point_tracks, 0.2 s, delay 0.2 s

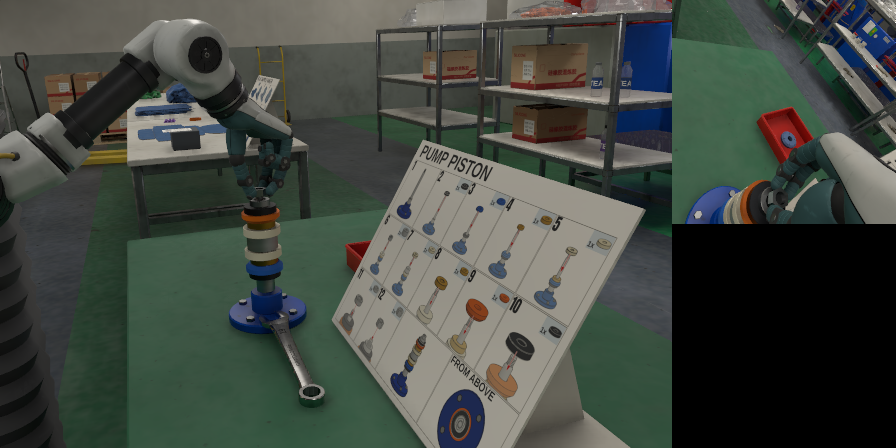R -113 -52 900, 3 96 29, 66 -23 71, 12, tips 15 33 124, 23 61 124, 5 60 124, -10 40 59, -21 40 53. Base. Camera 1209, -4 -96 -29
0: (251.8, 103.5, 0.866)
1: (249.1, 189.2, 0.889)
2: (265.8, 184.9, 0.912)
3: (0.015, 0.033, 0.124)
4: (0.023, 0.061, 0.124)
5: (0.005, 0.060, 0.124)
6: (-0.010, 0.040, 0.059)
7: (-0.021, 0.040, 0.053)
base: (0.000, 0.000, 0.000)

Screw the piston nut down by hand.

0: (252.3, 103.4, 0.868)
1: (251.0, 187.0, 0.902)
2: (264.7, 186.6, 0.902)
3: (0.016, 0.047, 0.120)
4: (0.022, 0.056, 0.122)
5: (0.006, 0.055, 0.122)
6: (-0.011, 0.042, 0.056)
7: (-0.021, 0.042, 0.051)
